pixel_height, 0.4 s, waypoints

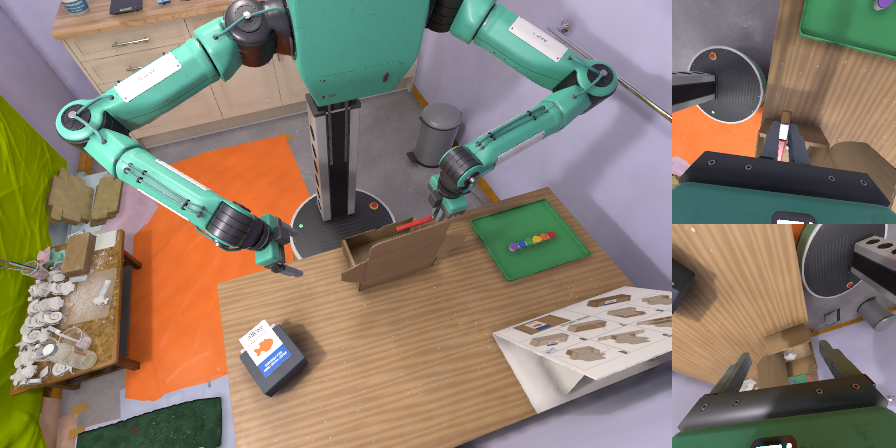R -126 713 378, 47 87 15, -17 -8 98, 100. L 264 769 522, 0 100 5, 33 5 -94, 13. Base. Camera 896, -3 84 54, 100 3 0

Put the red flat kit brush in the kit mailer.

R294251184 L403221113494499498496 B500500500
